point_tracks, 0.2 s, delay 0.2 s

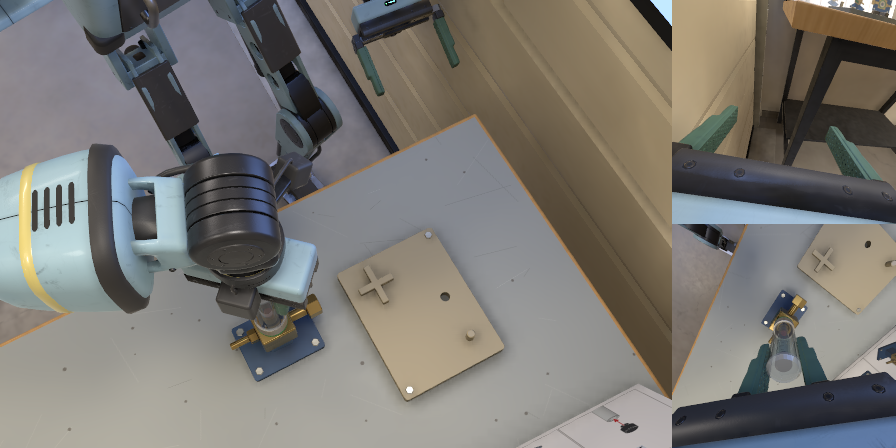R -73 72 813, 3 39 92, 97 23 -13, 32. L 119 -226 1228, 37 92 -8, -93 37 -8, 110. Camera 1789, -3 -38 -92
0: (245.8, 253.0, 0.702)
1: (236.5, 289.7, 0.816)
2: (286.8, 302.2, 0.810)
10: (384.3, -0.8, 1.238)
11: (374.7, 87.2, 1.223)
12: (454.7, 56.5, 1.233)

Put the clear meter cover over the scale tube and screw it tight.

0: (244.8, 252.4, 0.703)
1: (252.8, 289.3, 0.816)
2: (268.1, 301.3, 0.811)
10: (384.1, -0.9, 1.238)
11: (374.4, 87.1, 1.223)
12: (454.4, 56.3, 1.233)
